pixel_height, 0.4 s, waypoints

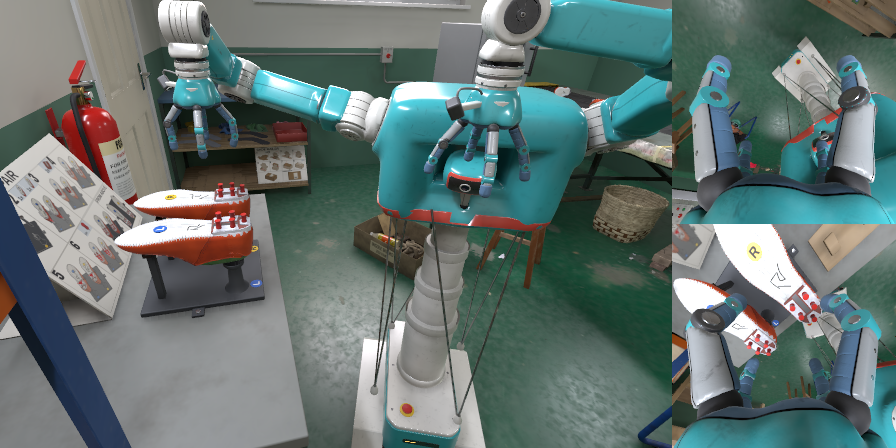R -264 234 716, -1 100 1, 97 1 26, 100, tips 0 -57 124, 56 0 124, 0 56 123, -56 0 123. L 228 209 532, 0 100 0, -99 0 16, 126, tips 0 73 123, 73 0 123, 0 -73 123, -73 0 123. Base. Camera 535, 1 51 86, 100 -2 0

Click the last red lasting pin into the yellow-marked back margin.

done
